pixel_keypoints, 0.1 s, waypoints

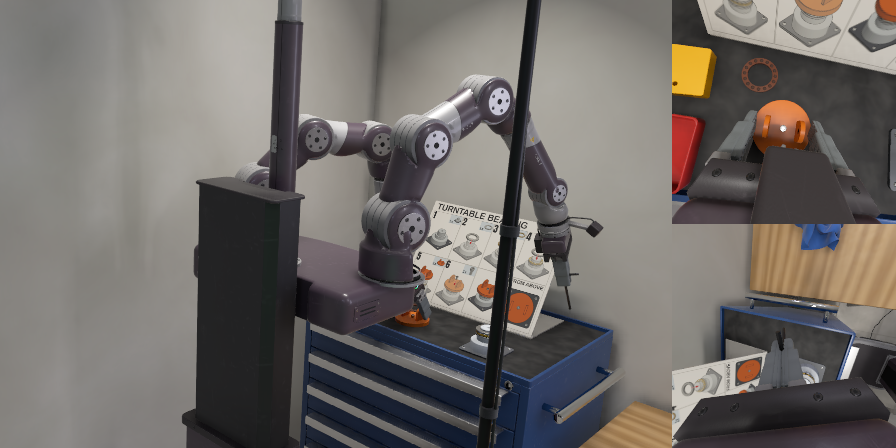R 511 124 1669, 27 88 40, -37 48 -79, 4. L 202 224 1954, 33 71 62, 75 20 -63, 74. Base. Camera 701, 6 -97 -24

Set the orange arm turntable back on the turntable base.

R717511500725577498724584501 L563580500590632500561618500 B501500500
